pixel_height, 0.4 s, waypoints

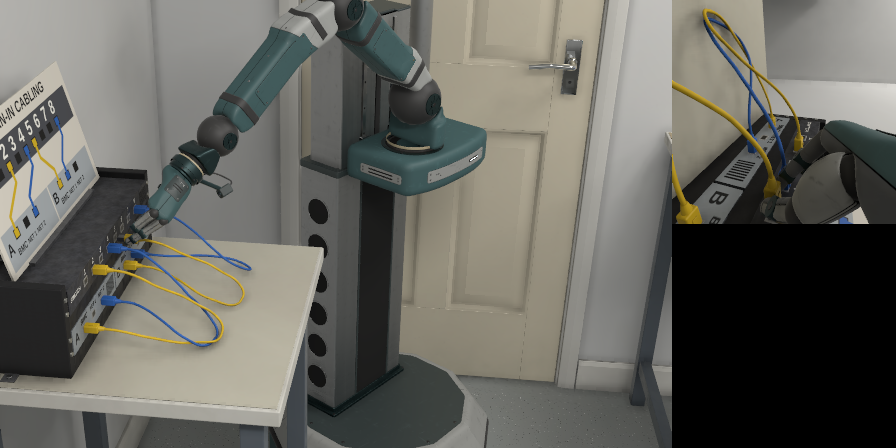R -350 817 1606, -73 68 1, -4 -3 -100, 3, tips 16 34 124, 16 58 126, 7 45 62. Base. Camera 949, 1 44 90, 100 -1 0

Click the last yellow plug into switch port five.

R128234132500501500497t502515495i503484494m500500500 B500500500
